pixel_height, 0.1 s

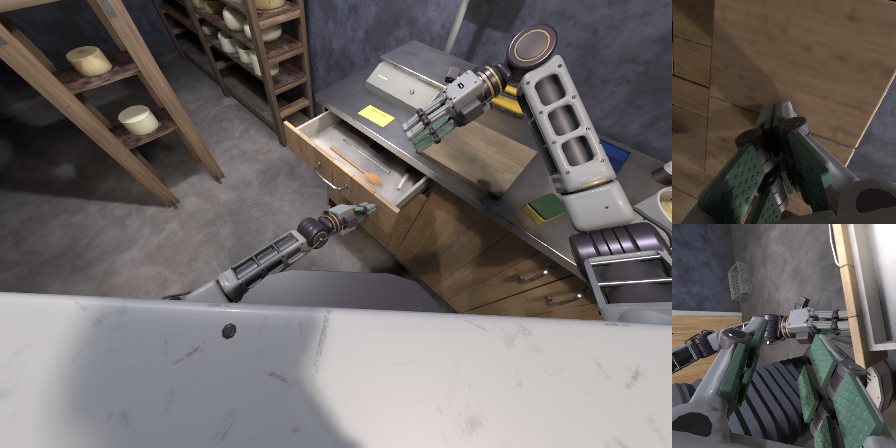R 195 359 461, -74 66 -15, 66 75 6, 40. L 110 644 447, 77 26 58, -14 -82 56, 0. Camera 695, 0 86 51, 100 0 0

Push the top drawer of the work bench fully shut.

R415135336 L375200051500500500501
